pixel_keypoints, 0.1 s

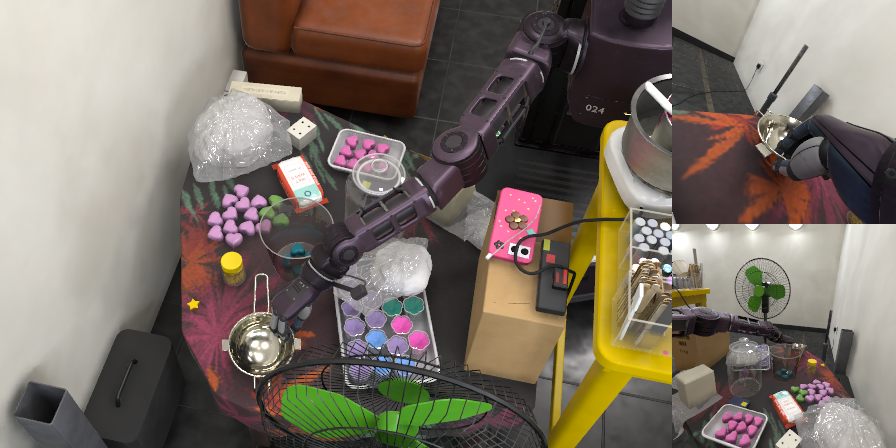R -86 202 1432, -13 75 65, -83 27 -48, 0, tips 12 34 105, 20 48 105, 5 45 105, -8 35 48, -18 35 44. Camera 1719, 0 -57 -82

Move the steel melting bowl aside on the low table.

R461597498456655502448663501t500509497i500497499m500495497r500500501l500500500
